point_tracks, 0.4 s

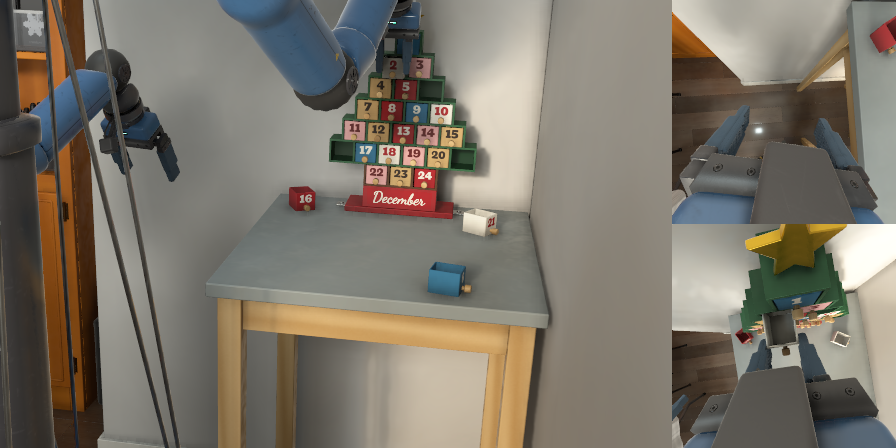R 107 -299 1622, 4 69 72, 99 7 -13, 40. L -350 -103 1620, 16 70 70, 92 14 -36, 94. Base. Camera 1259, 4 -95 -30
0: (392.5, 7.6, 1.536)
1: (376.4, 62.6, 1.626)
2: (408.1, 64.3, 1.618)
10: (126.9, 117.7, 1.537)
11: (174.0, 171.6, 1.600)
12: (122.6, 164.2, 1.641)
base: (0.000, 0.000, 0.000)

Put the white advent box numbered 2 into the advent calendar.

0: (393.8, 7.3, 1.561)
1: (379.3, 61.6, 1.651)
2: (407.8, 63.0, 1.643)
10: (126.9, 117.7, 1.537)
11: (174.1, 171.6, 1.600)
12: (122.6, 164.2, 1.641)
